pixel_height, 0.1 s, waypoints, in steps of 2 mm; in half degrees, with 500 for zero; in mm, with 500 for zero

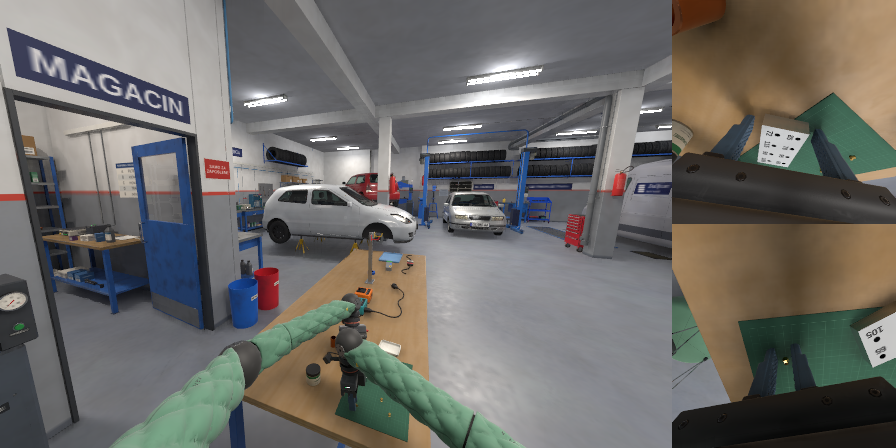R 55 685 635, 7 100 -2, 24 1 97, 19. L 74 680 825, 5 91 -42, 99 0 11, 76. Camera 1560, 0 15 99, 100 0 0

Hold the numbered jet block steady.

R352401437501500501499 L353356440501500500458
